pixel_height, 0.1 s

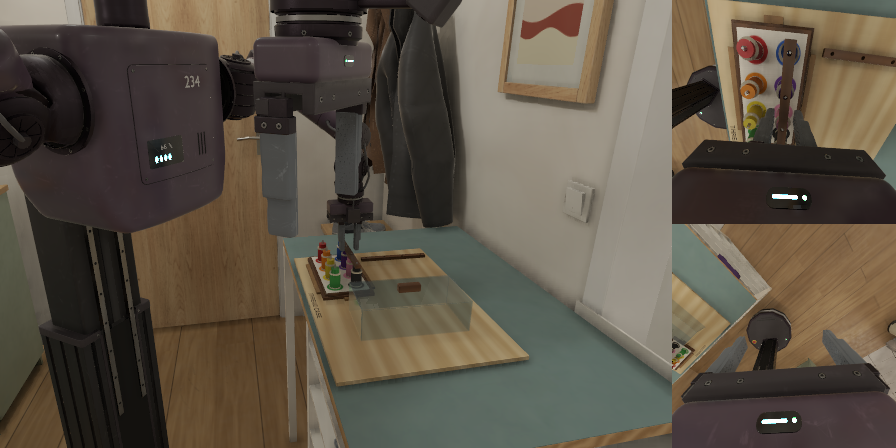R -13 108 369, 0 100 0, -40 0 -92, 110. L 38 459 1122, 0 100 0, 98 0 21, 27. Base. Camera 559, 0 34 94, 100 -1 0

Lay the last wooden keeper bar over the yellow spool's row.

R318197451500500500500 L350238116500505500500 B500500500
